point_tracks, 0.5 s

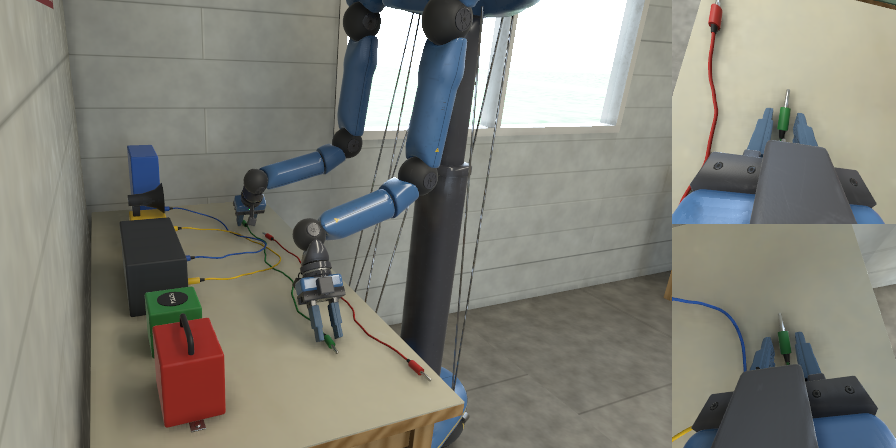R -307 -12 1738, -29 53 80, 92 -9 39, 32. L -16 233 1089, 20 94 -29, -92 8 -37, 31. Base. Camera 1405, 5 -94 -33
0: (249.7, 199.5, 1.642)
1: (236.6, 220.1, 1.728)
2: (251.8, 218.7, 1.748)
10: (317.0, 278.2, 1.124)
11: (316.2, 335.0, 1.080)
12: (338.8, 331.1, 1.099)
base: (0.000, 0.000, 0.000)

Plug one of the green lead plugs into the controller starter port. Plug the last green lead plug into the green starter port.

0: (249.8, 200.2, 1.645)
1: (241.2, 220.3, 1.736)
2: (247.1, 219.8, 1.744)
10: (317.2, 279.8, 1.123)
11: (323.4, 335.4, 1.085)
12: (332.4, 333.8, 1.093)
